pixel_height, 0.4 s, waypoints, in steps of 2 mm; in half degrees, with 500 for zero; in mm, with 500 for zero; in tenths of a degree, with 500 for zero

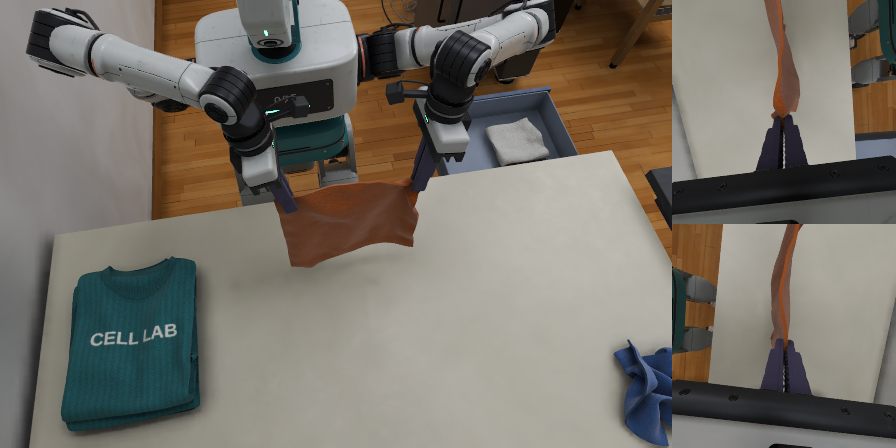R -97 739 424, 23 97 -10, 16 -14 -98, 3. L 138 735 464, -12 98 -16, -17 13 98, 4. Base. Camera 1871, -2 89 46, 100 2 0

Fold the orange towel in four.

R288206554506500501497 L417184556506501501502 B500500500
